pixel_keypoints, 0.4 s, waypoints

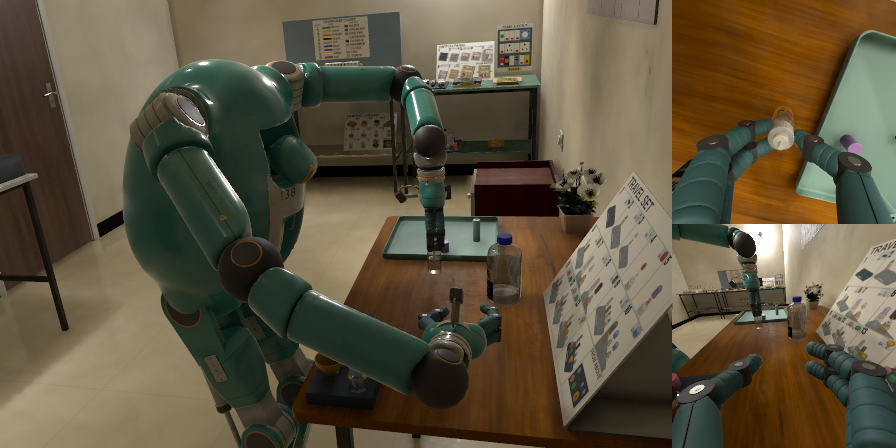R 206 147 944, 33 -20 92, 94 4 -33, 48, tips 0 -33 145, 12 32 147, -12 32 146. L 226 42 1346, 9 95 30, 5 -31 95, 17, tips 0 17 145, 12 -19 146, -12 -17 146. Base. Camera 587, -8 -94 -34

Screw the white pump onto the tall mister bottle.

R615677500604631501649637499t500500500i500501500m500501500 L596454499600527492593530509t500475488i500521492m500520492 B500500500
